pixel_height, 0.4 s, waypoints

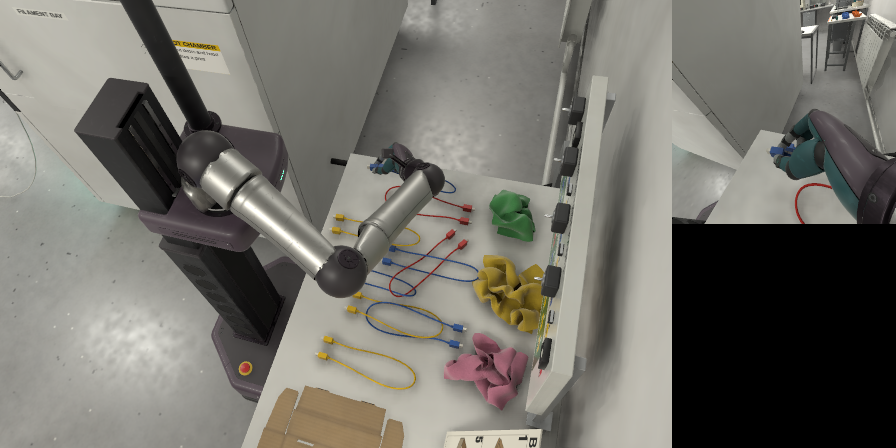R -65 1205 886, -68 71 19, 27 0 96, 0, tips 15 35 124, 16 56 126, 6 44 63, -10 42 56, -22 41 51. Base. Camera 1276, -12 85 51, 99 14 0

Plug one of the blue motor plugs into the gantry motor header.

R381148153491452489501t503522492i504479491m500500500r500499500l500500500 B500500500
